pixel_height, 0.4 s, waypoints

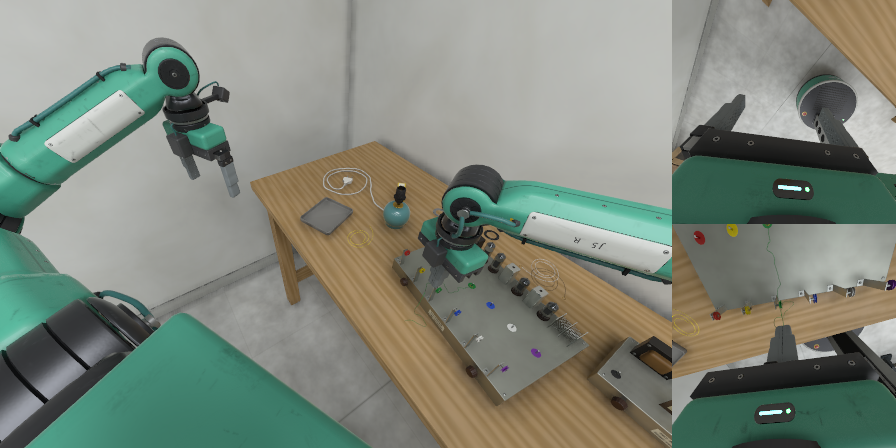R 199 452 319, 0 100 0, 41 0 -91, 0. L -253 322 470, 0 100 0, 86 0 -52, 110. Base. Camera 605, 0 69 73, 100 0 0

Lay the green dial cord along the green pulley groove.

R425288132500500500503 L212180283500500500500 B500500500
